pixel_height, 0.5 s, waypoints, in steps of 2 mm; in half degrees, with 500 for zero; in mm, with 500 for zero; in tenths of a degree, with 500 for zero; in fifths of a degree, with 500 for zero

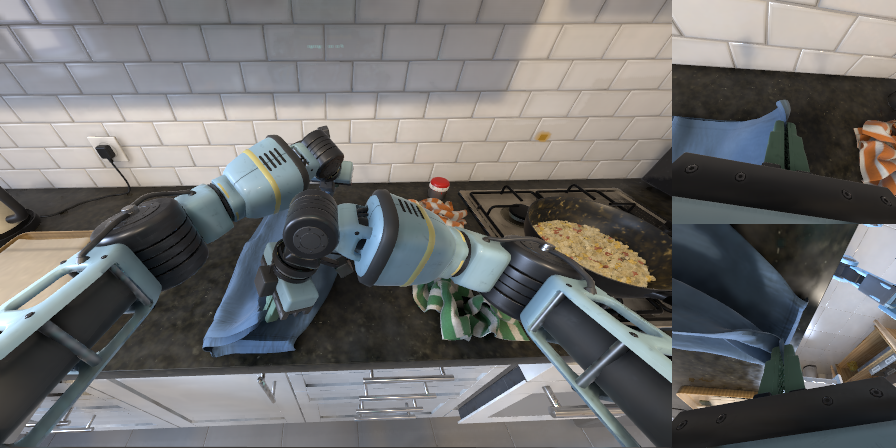R -113 405 219, -40 91 -10, 45 9 -89, 4. L -4 375 592, 13 73 67, 98 0 -18, 3. Base. Head 0 42. Camera 1412, 0 67 74, 100 0 0

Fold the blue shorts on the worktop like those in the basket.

R280321493492501511498 L343189504504507499497 B500500500
